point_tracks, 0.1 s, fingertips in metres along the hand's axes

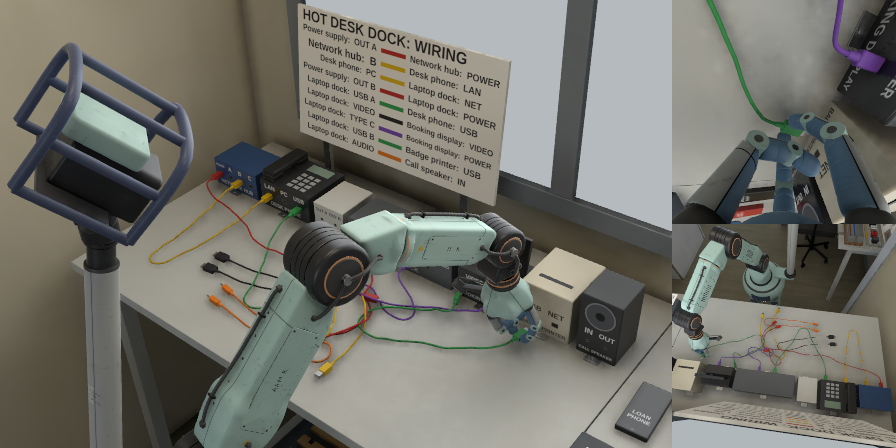R 335 208 1640, 25 72 65, 80 -53 29, 25, tips 0 28 102, 9 9 147, -18 10 148. Base. Camera 1179, -7 -81 -58
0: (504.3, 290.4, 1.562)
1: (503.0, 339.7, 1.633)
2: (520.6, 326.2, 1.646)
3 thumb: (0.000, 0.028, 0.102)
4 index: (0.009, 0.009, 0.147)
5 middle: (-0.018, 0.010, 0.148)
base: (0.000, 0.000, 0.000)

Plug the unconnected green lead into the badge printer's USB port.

0: (501.4, 293.0, 1.561)
1: (502.8, 340.5, 1.633)
2: (515.7, 332.5, 1.640)
4 index: (-0.006, 0.008, 0.140)
5 middle: (-0.002, 0.008, 0.142)
